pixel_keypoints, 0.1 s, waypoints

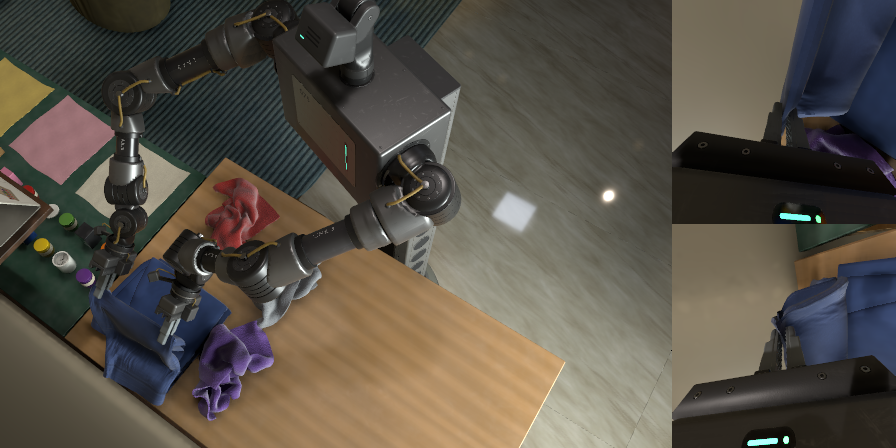R -595 173 1634, -42 87 26, 36 -10 93, 8. L -418 277 1575, -42 87 26, 36 -10 93, 8. Base. Camera 2482, -3 -45 -89

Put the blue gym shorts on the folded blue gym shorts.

R293533521274593523280590518 L357597521342656519337660523 B500500500
